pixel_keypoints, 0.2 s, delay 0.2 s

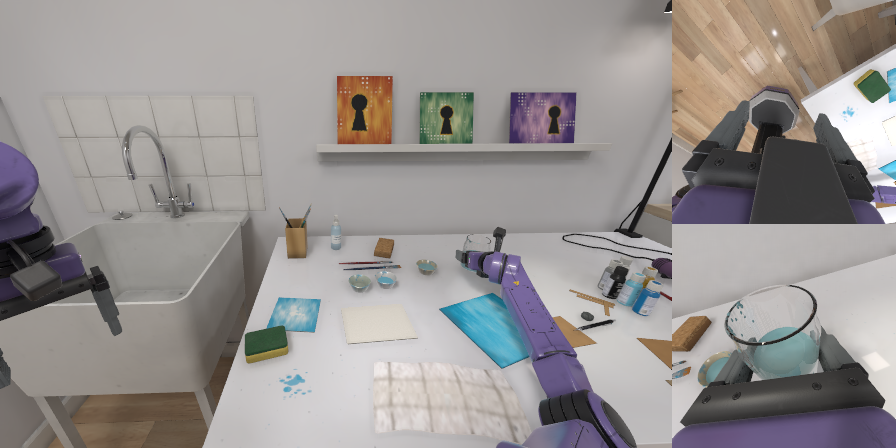R 443 102 886, 11 -5 99, 99 6 -11, 78. L -345 153 345, 0 92 40, 68 -29 67, 94. Camera 533, 0 -92 -40

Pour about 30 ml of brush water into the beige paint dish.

R651555499622544498648546500 L182558498
